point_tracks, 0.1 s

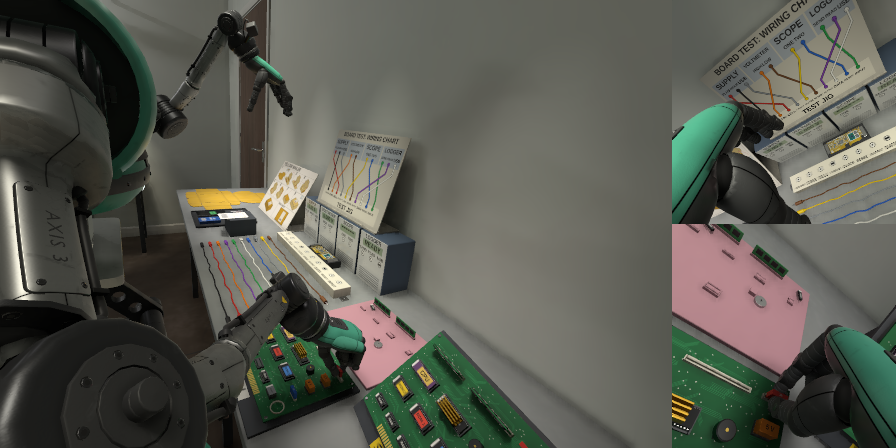R 6 277 586, -1 94 33, 91 -14 40, 0, tips 15 38 124, 16 54 125, 7 45 63, -10 43 56, -22 41 51. L -188 -327 872, -9 95 31, -82 10 -56, 96, tips 15 12 123, 21 -106 124, 4 -106 125, -13 -107 122, -28 -104 102. Base. Camera 478, 9 -95 -31
0: (338.9, 314.5, 0.545)
1: (333.5, 368.9, 0.581)
2: (342.9, 365.5, 0.590)
3: (0.015, 0.038, 0.124)
4: (0.016, 0.054, 0.125)
5: (0.007, 0.045, 0.063)
6: (-0.010, 0.043, 0.056)
7: (-0.022, 0.041, 0.051)
10: (270.5, 62.3, 0.835)
11: (249.6, 106.5, 0.839)
12: (287.8, 110.9, 0.905)
13: (0.015, 0.012, 0.123)
14: (0.021, -0.106, 0.124)
15: (0.004, -0.106, 0.125)
16: (-0.013, -0.107, 0.122)
17: (-0.028, -0.104, 0.102)
base: (0.000, 0.000, 0.000)

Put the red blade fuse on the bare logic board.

0: (339.6, 316.0, 0.547)
1: (334.8, 370.0, 0.583)
2: (344.2, 366.7, 0.591)
3: (0.016, 0.051, 0.119)
4: (0.018, 0.042, 0.121)
7: (-0.021, 0.041, 0.052)
10: (270.5, 62.3, 0.835)
11: (249.6, 106.6, 0.840)
12: (287.8, 110.9, 0.905)
